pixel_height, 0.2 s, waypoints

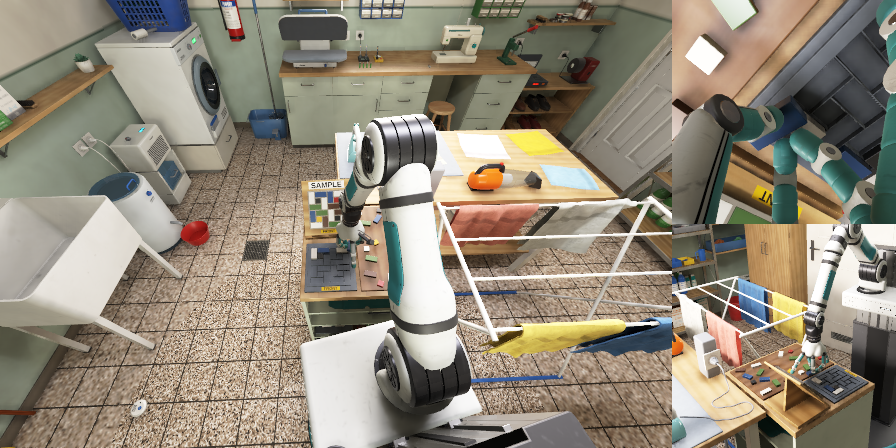R 54 818 554, 1 100 0, -99 1 17, 11, tips 0 -14 145, 90 -30 144, 6 12 145, -7 12 145, -93 -30 144. Base. Camera 885, 0 78 63, 100 0 0

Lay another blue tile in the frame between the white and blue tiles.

R336247065500483501489t500511494i499500500m496492495r504492496l500500500 B500500500
